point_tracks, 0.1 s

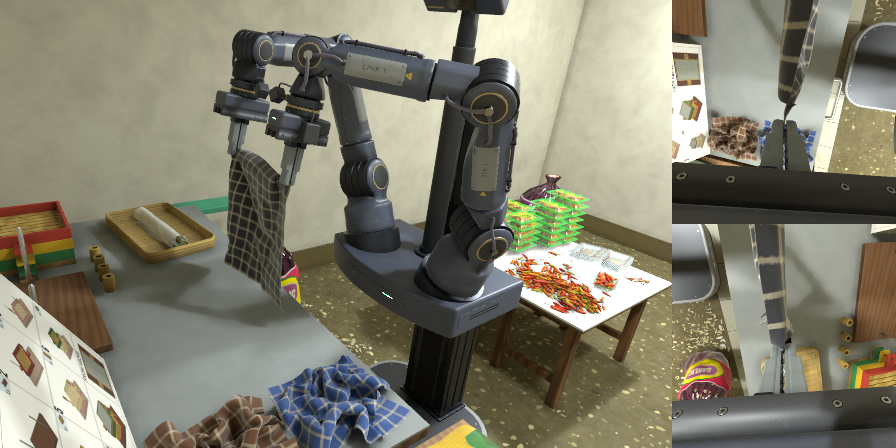R -230 -168 1068, -24 94 26, -77 -2 -64, 2. L -92 -87 899, -24 94 26, 77 2 64, 2. Base. Camera 1390, 7 -92 -39
0: (243.2, 95.4, 1.037)
1: (237.7, 149.3, 1.075)
2: (229.0, 148.1, 1.061)
10: (300.7, 114.7, 0.867)
11: (291.6, 177.9, 0.906)
12: (282.0, 177.0, 0.892)
base: (0.000, 0.000, 0.000)

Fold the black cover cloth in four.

0: (243.2, 95.4, 1.037)
1: (237.8, 149.3, 1.076)
2: (228.7, 148.1, 1.061)
10: (300.7, 114.7, 0.867)
11: (291.4, 177.9, 0.905)
12: (282.2, 177.0, 0.892)
